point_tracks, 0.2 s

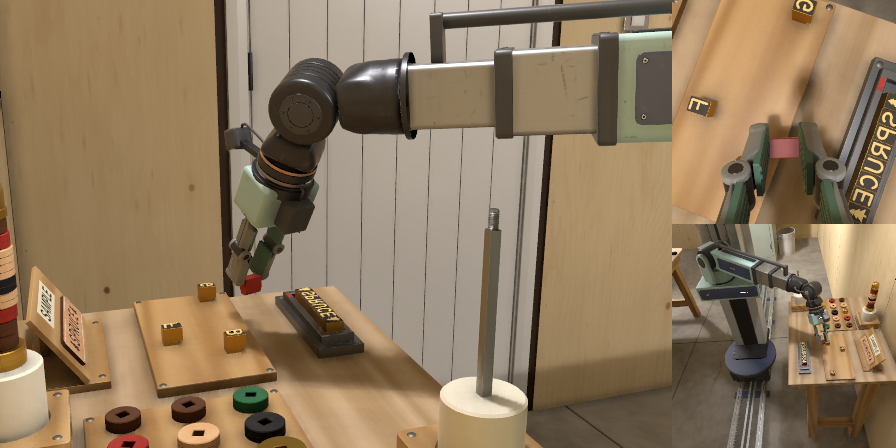R -101 50 885, -33 76 56, 74 -15 65, 21. Base. Camera 1140, 0 -97 -24
0: (278.0, 184.9, 0.819)
1: (234.1, 269.5, 0.872)
2: (262.6, 262.8, 0.899)
base: (0.000, 0.000, 0.000)

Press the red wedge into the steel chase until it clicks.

0: (301.4, 179.1, 0.875)
1: (273.4, 254.8, 0.945)
2: (287.9, 252.6, 0.954)
